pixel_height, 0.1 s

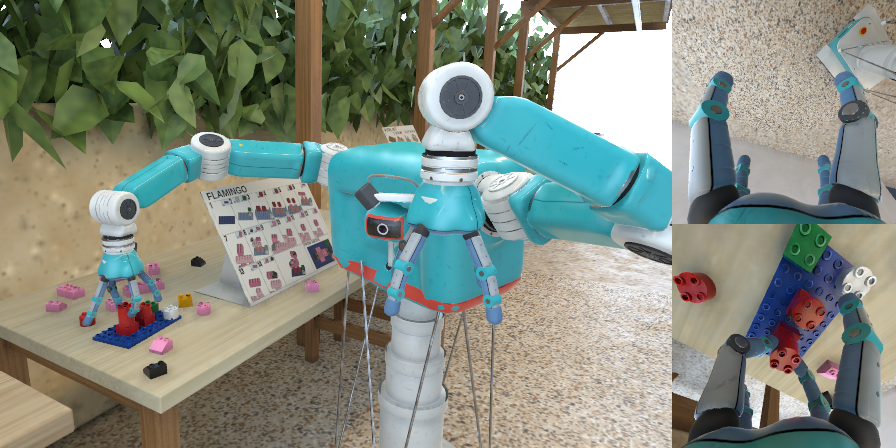R -429 424 969, 1 100 0, 79 -1 -61, 26, tips 0 -18 122, 76 0 122, 0 21 122, -80 0 121. L 122 209 537, 0 100 0, -58 0 82, 126, tips 0 73 123, 73 0 123, 0 -73 123, -73 0 123. Base. Camera 482, 0 24 97, 100 -1 0

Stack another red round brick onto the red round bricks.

R125308056500500500502t500498500i501500500m500500500r498500500 L440290274 B500500500
